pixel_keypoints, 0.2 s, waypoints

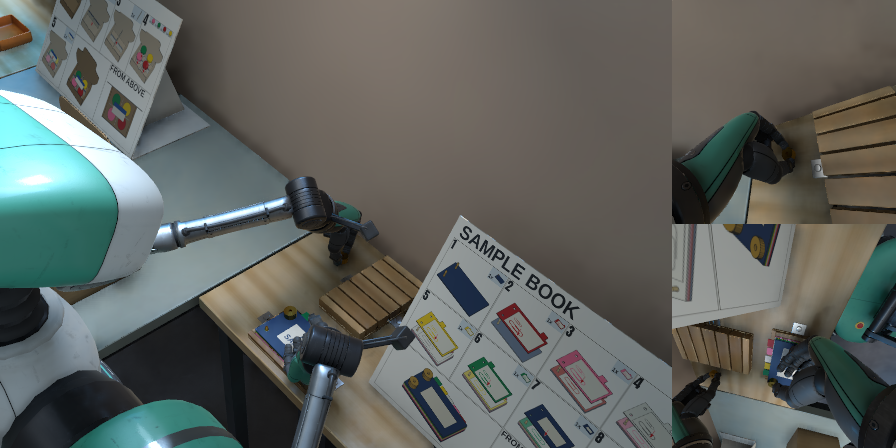R -33 162 1205, -24 -45 86, 3 88 47, 17, tips 15 31 125, 21 63 125, 4 63 125, -12 63 121, -28 65 110. L 11 53 1396, -3 73 68, -48 59 -65, 6, tips 15 -33 124, 15 -63 125, 6 -44 64, -10 -41 57, -21 -41 51. Base. Camera 1000, 4 -73 -68

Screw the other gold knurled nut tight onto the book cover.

R496728500477640499478673501t500500500i500500500m500502500r500499500l500500500 L508468499503548501507538498t501490497i501510497m500499499r499500500l500499499 B500500500
